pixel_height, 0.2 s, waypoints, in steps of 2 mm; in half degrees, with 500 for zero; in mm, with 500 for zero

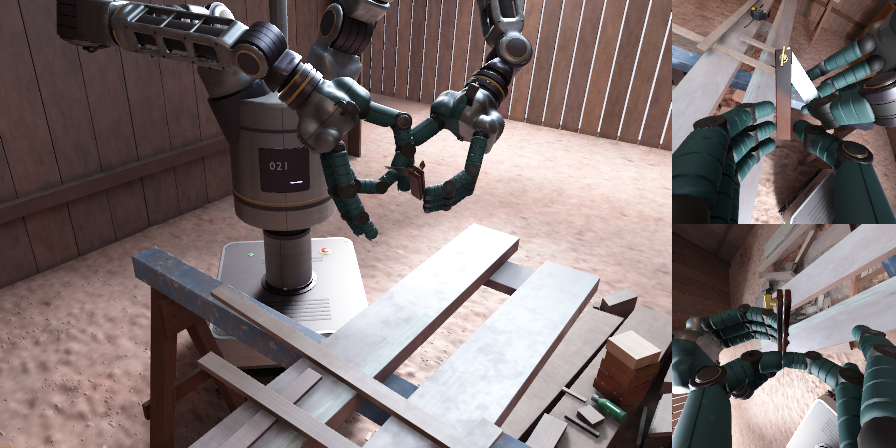R 124 406 996, 74 67 -4, -61 65 -46, 0, tips 0 -14 206, 37 125 232, 0 8 209, -37 124 232. L 169 434 1009, -56 62 -55, -82 -32 47, 30, tips 0 31 232, 37 -28 234, 0 -28 235, -37 -28 235. Camera 1393, 0 45 89, 100 0 0

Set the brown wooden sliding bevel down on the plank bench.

R399175494500500500500t500513492i500500500m500478486r500500500 L420186480500500500491t500495500i500505500m500505500r500505500
